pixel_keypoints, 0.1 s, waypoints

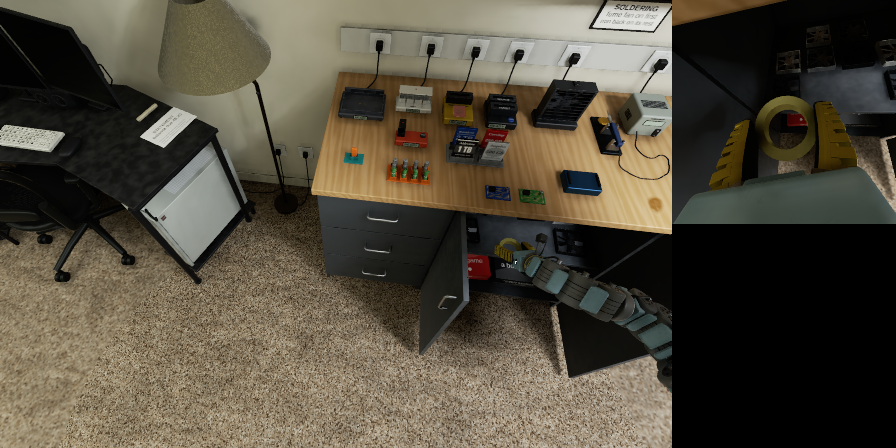R 598 80 1225, -6 -31 95, 100 -9 3, 71. Base. Camera 1843, -2 -52 -85

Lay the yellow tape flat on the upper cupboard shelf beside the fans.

R689562536661542535683541532 B500500500
